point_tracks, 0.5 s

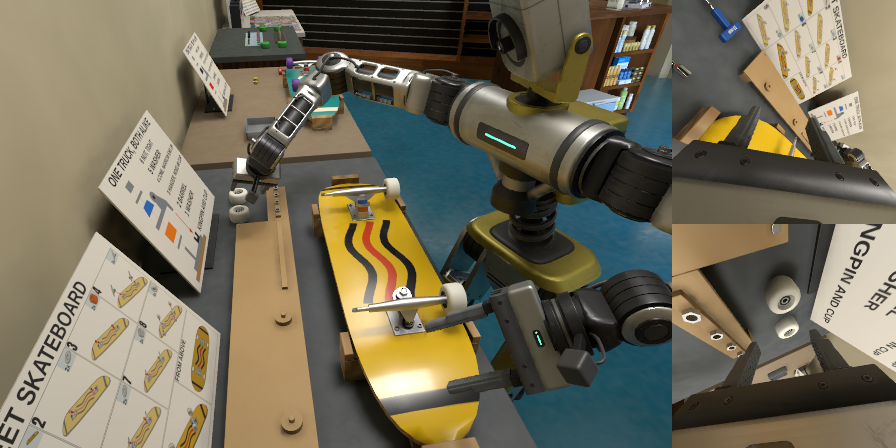R -234 -97 1139, -39 31 87, -92 -7 -39, 69. L 135 159 519, -85 35 38, -33 -94 13, 64. Base. Camera 645, -1 -83 -56
0: (257.6, 167.5, 1.035)
1: (263.7, 188.4, 1.156)
2: (230.1, 184.9, 1.121)
10: (549.8, 328.8, 0.473)
11: (433.7, 320.4, 0.525)
12: (458.8, 388.5, 0.514)
base: (0.000, 0.000, 0.000)

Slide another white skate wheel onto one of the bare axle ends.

0: (242.0, 167.6, 1.092)
1: (253.9, 179.7, 1.218)
2: (222.4, 186.0, 1.188)
10: (549.9, 328.5, 0.473)
11: (433.9, 320.1, 0.524)
12: (458.9, 388.2, 0.513)
